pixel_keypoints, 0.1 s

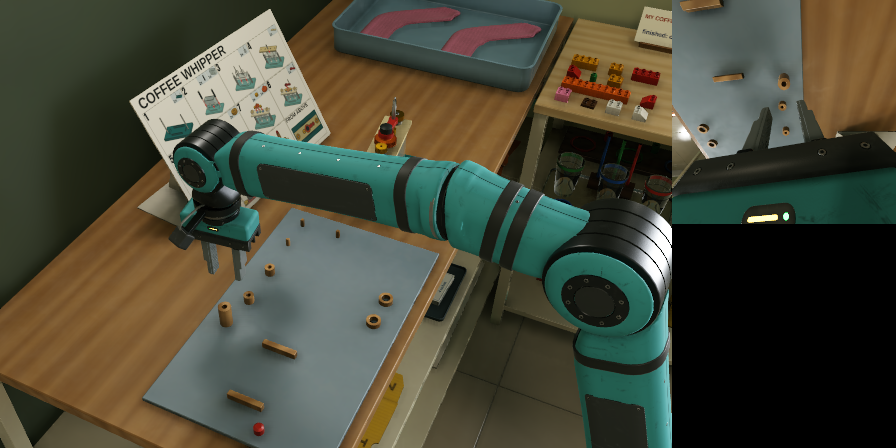R -175 71 1207, 0 74 67, -95 -21 23, 36. Camera 980, 1 -75 -67

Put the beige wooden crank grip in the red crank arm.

R379512512401599511371587510
